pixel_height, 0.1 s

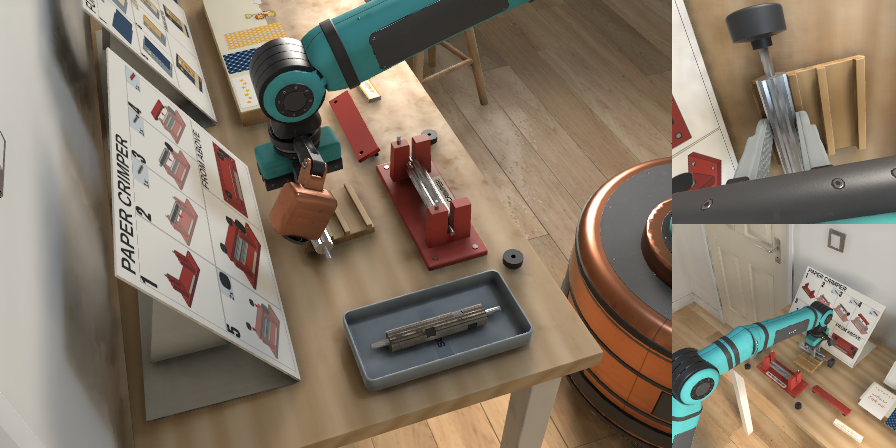R -98 728 738, 0 100 0, 94 0 34, 25. Camera 765, -5 72 69, 100 7 0

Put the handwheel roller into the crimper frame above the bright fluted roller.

R304195059500500500489
